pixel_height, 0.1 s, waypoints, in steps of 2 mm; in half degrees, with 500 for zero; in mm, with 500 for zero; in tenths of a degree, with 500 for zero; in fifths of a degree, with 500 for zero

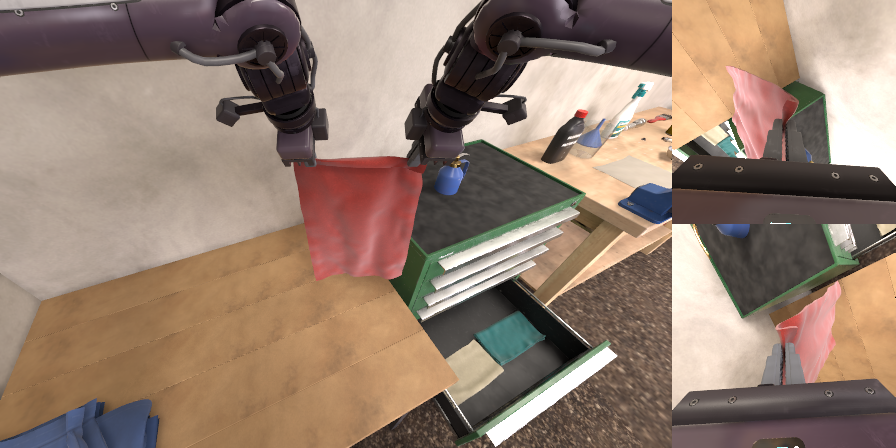R 146 243 438, -8 85 51, 0 51 -86, 4. L -49 242 436, 10 85 52, 0 -52 85, 4. Base. Head 0 43. Camera 1502, 0 69 73, 100 0 0

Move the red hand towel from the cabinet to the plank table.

R412162624500500500498 L309163624500500500496 B500500500
